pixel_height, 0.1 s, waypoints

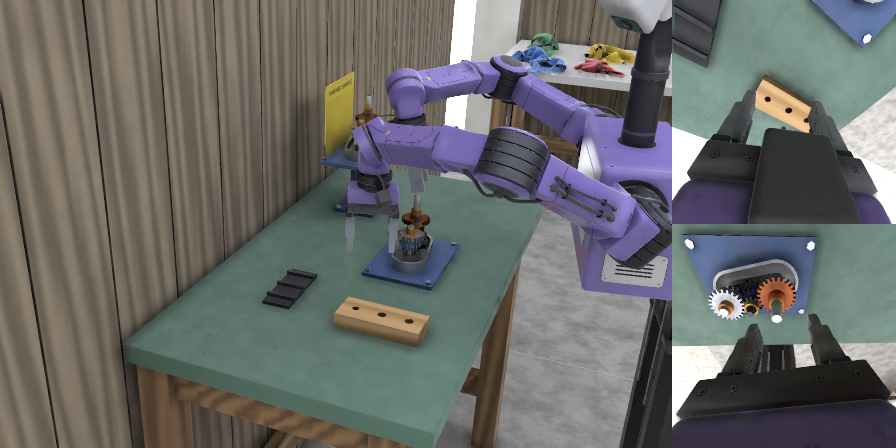R 201 632 1612, 21 98 -4, 20 0 98, 58. L 82 664 1356, 0 100 0, 100 0 -2, 70. Base. Camera 807, 1 42 91, 100 -2 0

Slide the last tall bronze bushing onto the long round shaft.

R426159208502500508514 L370242143 B500500500
